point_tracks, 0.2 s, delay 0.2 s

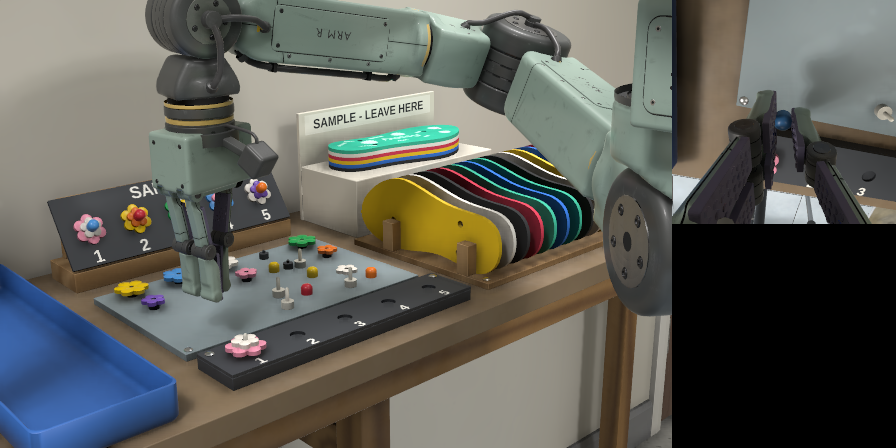R -122 51 855, 2 95 30, 62 -25 75, 11. Base. Camera 357, -3 -96 -29
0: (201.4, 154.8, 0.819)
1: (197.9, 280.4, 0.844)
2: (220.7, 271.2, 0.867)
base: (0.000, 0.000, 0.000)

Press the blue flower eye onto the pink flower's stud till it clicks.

0: (231.1, 170.5, 0.769)
1: (228.6, 303.3, 0.794)
2: (249.3, 294.1, 0.814)
